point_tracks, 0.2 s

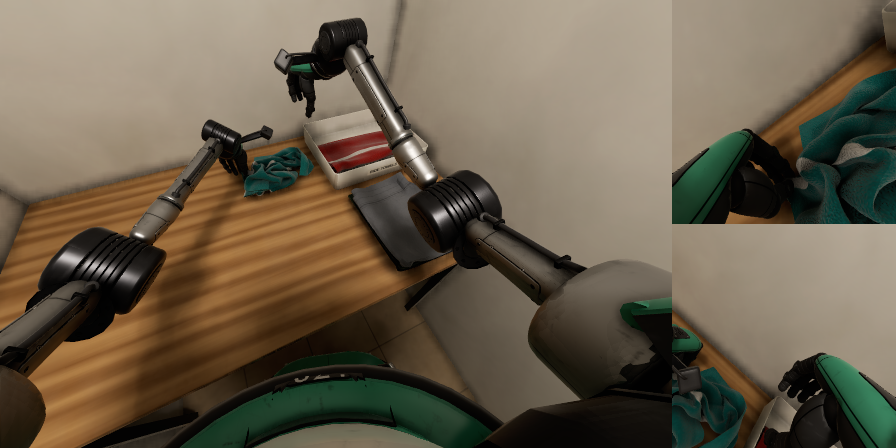R -86 -304 569, -15 40 91, -54 -80 26, 46, tips 15 16 124, 21 77 125, 4 77 125, -13 78 122, -28 80 109. L -293 -170 719, -4 56 83, 43 76 -50, 0, tips 15 -45 122, 21 -59 126, 5 -55 125, -13 -50 121, -28 -52 109. Base. Head -7 49. Camera 526, 1 -58 -82
0: (301.8, 52.0, 0.461)
1: (307.8, 112.1, 0.561)
2: (294.8, 95.1, 0.578)
3: (0.015, 0.016, 0.124)
4: (0.021, 0.077, 0.125)
5: (0.004, 0.077, 0.125)
6: (-0.013, 0.078, 0.122)
7: (-0.028, 0.080, 0.109)
10: (230.7, 137.3, 0.620)
11: (244.5, 172.1, 0.714)
12: (243.1, 168.2, 0.724)
13: (0.015, -0.045, 0.122)
14: (0.021, -0.059, 0.126)
15: (0.005, -0.055, 0.125)
16: (-0.013, -0.050, 0.121)
17: (-0.028, -0.052, 0.109)
base: (0.000, 0.000, 0.000)
head: (-0.119, 0.852)

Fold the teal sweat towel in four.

0: (301.8, 52.0, 0.461)
1: (307.9, 112.1, 0.561)
2: (294.9, 94.9, 0.578)
3: (0.015, 0.017, 0.124)
4: (0.021, 0.078, 0.125)
6: (-0.012, 0.077, 0.122)
7: (-0.028, 0.079, 0.109)
10: (226.1, 132.9, 0.602)
11: (241.0, 169.0, 0.697)
12: (239.6, 164.9, 0.707)
13: (0.020, -0.077, 0.102)
14: (0.020, -0.034, 0.114)
15: (0.005, -0.044, 0.120)
base: (0.000, 0.000, -0.001)
